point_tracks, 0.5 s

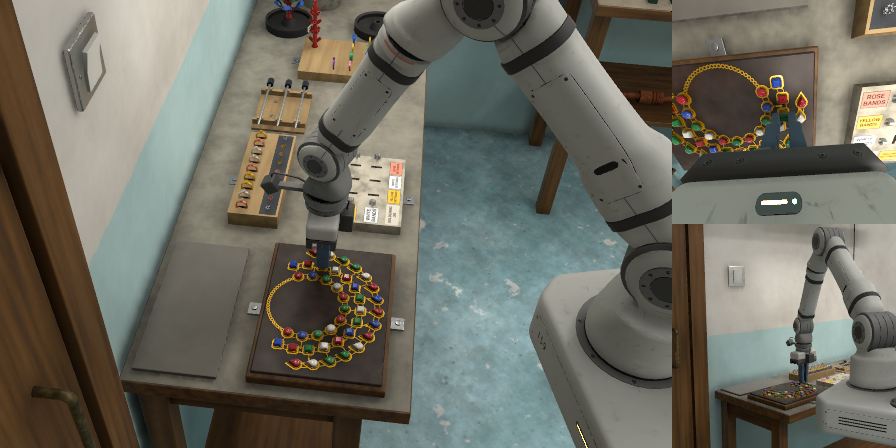R -20 53 1284, -4 71 71, 11 -70 71, 11. Base. Camera 995, 3 -71 -70
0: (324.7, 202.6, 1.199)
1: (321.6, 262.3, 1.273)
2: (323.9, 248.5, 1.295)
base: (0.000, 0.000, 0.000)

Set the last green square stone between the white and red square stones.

0: (324.4, 207.2, 1.206)
1: (321.8, 263.8, 1.283)
2: (323.3, 255.0, 1.297)
